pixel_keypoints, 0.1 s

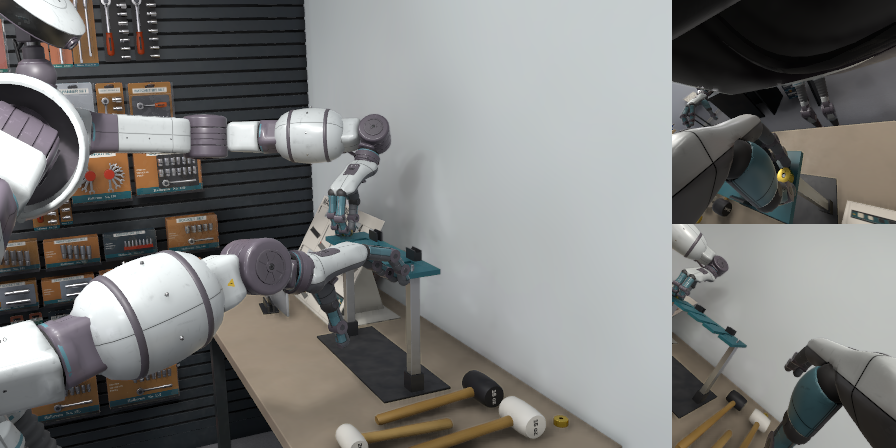R 54 135 1183, 49 71 51, 64 -69 34, 119, tips 21 -14 152, 30 130 154, 6 130 155. L 27 8 1804, 4 97 22, 55 -20 81, 24, tips 21 -36 153, 31 -81 155, 6 -79 154. Base. Camera 693, -4 -98 -22

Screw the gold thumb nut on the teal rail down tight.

R496546500t500500500i500500500m500500500 L508433500515499502504507497t500505500i500496500m500494501 B500500500
